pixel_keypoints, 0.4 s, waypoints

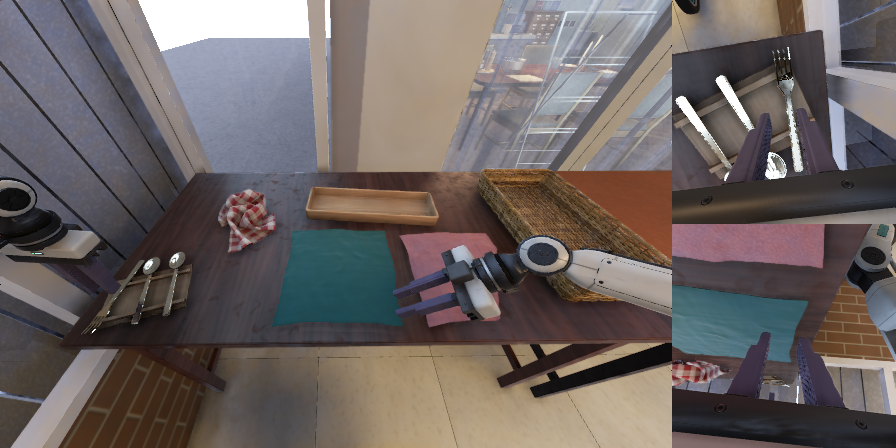R 144 173 491, -73 47 49, -6 68 -73, 34. L -530 142 509, -10 72 69, -100 -7 -6, 32. Base. Head 0 45. Camera 532, 0 -71 -70

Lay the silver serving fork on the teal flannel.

R621593517565602508569638512 L229543510256590509280591509
